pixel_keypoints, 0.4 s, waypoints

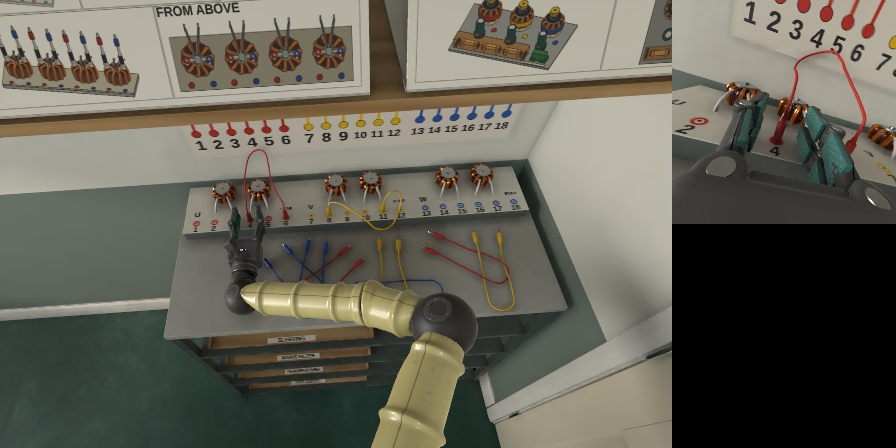R -238 -19 1089, -7 -84 53, 100 -8 1, 50. Base. Camera 965, -3 -54 -84

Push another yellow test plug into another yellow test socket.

R408554487399495488422493487 B500500500
